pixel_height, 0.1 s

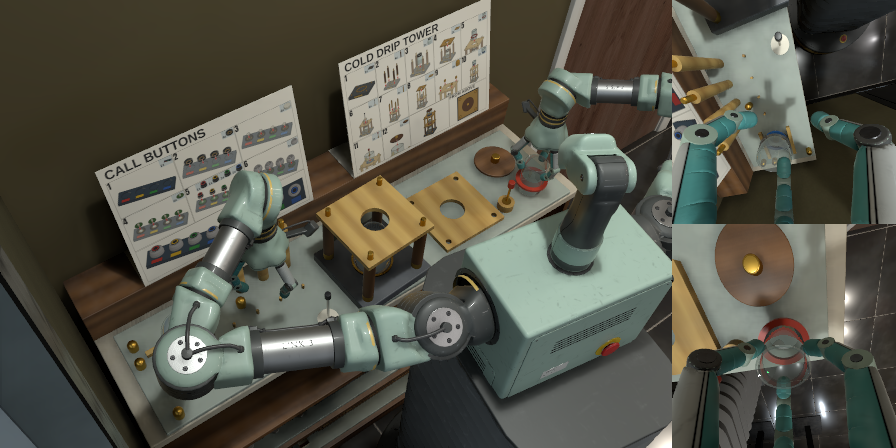R 478 1252 1149, 0 100 0, 99 0 -11, 51, tips 0 -34 146, 29 16 146, -30 17 146. L -128 1098 723, 0 100 0, 76 0 -65, 69, tips 0 43 146, 37 -21 146, -37 -22 147. Base. Camera 1345, 0 79 61, 100 0 0

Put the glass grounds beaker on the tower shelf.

R537160109500500500485t500528488i466480480m536480479 L266278247500500500501t500499500i500500500m500500500 B500500500
